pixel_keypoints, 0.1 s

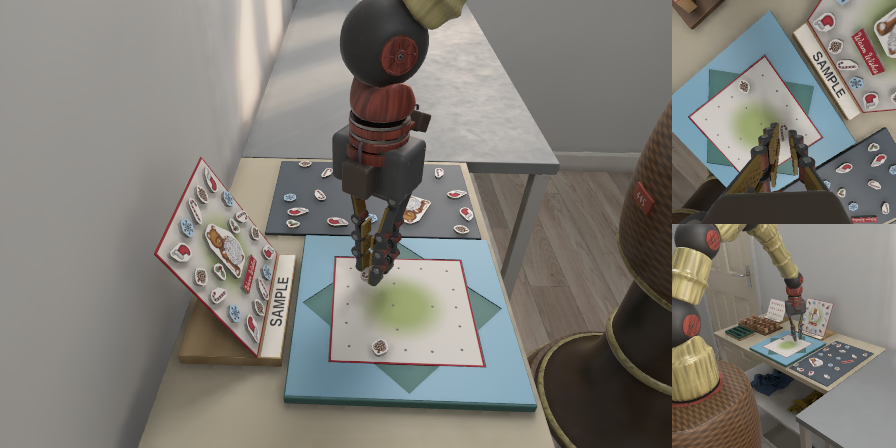R 46 47 639, 1 78 62, -81 -36 46, 14. Camera 495, 0 -78 -63

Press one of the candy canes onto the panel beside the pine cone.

R560481435564607444543592441
